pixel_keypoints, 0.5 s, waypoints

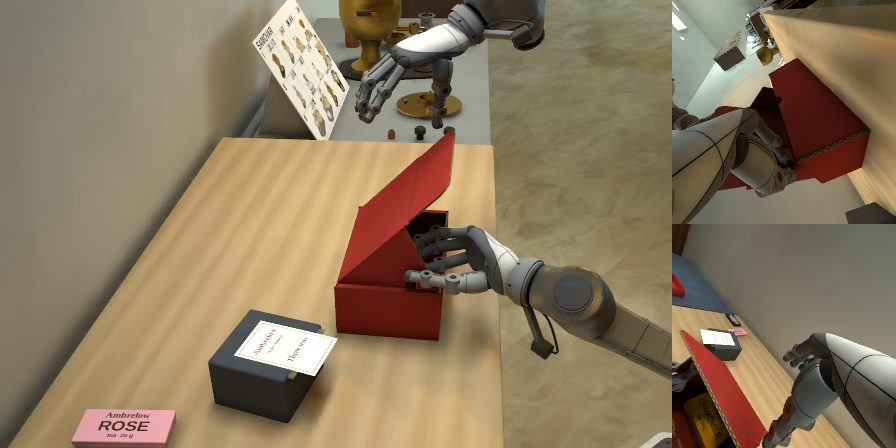R 102 -159 1124, -24 88 41, -92 -7 -39, 104, tips 9 -10 133, 25 113 135, 7 112 136, -12 113 131. L 110 62 1060, -99 9 14, -6 61 -79, 0, tips 16 -35 134, 23 -47 133, 6 -50 135, -11 -59 129. Base. Camera 1493, -4 -86 -51

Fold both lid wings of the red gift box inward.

R566253448595372454516379460t500501500i500499500m500500500r500499500 L663554499577572499576558499t493473490i495516491m500507496r500500500 B500500500
